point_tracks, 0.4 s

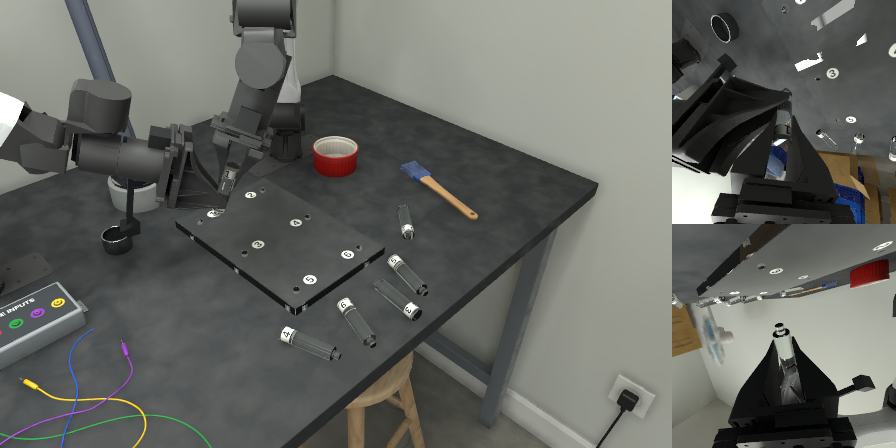R -177 -36 856, 92 14 37, -22 -59 78, 21. L -157 -68 841, -35 91 23, 93 31 20, 19. Camera 597, 2 -80 -60
0: (132.7, 185.1, 0.811)
1: (217.7, 206.3, 0.840)
2: (216.1, 191.2, 0.871)
10: (254.3, 98.3, 0.814)
11: (240.8, 180.8, 0.845)
12: (215.2, 172.1, 0.837)

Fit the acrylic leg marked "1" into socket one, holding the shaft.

0: (131.3, 183.4, 0.809)
1: (217.4, 208.1, 0.829)
2: (214.6, 184.6, 0.878)
10: (253.8, 97.9, 0.815)
11: (237.4, 179.2, 0.845)
12: (218.5, 172.9, 0.840)
